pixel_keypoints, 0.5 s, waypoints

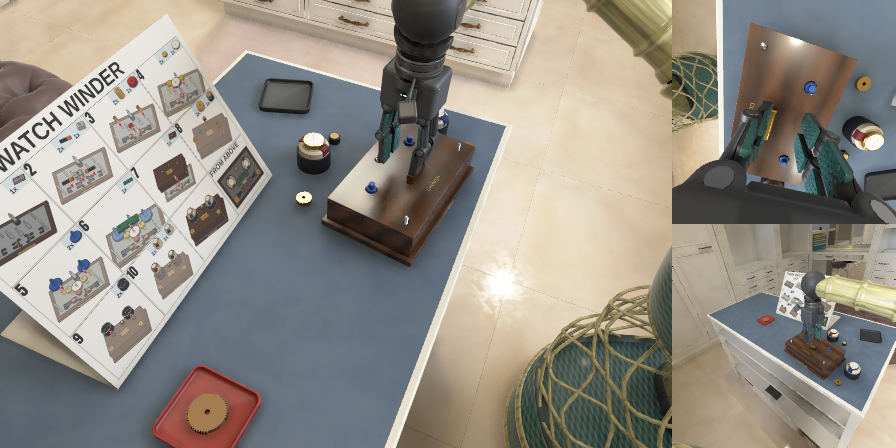R 104 -110 812, -3 65 76, -85 -41 33, 40. Base. Camera 653, 3 -65 -76

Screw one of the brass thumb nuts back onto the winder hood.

R494291492510403493476380493
